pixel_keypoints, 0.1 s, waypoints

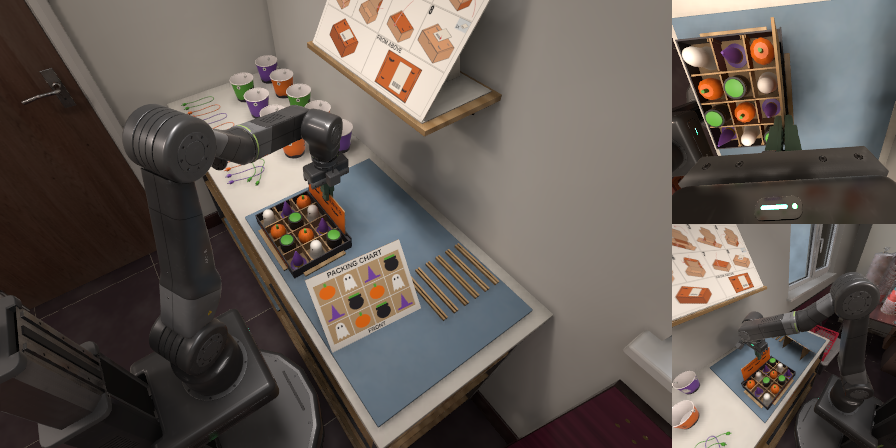R -23 -80 1021, 3 61 79, 84 -44 31, 2. Base. Camera 883, -4 -63 -78

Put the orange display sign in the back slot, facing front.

R490409507488461506496454508 B500500500
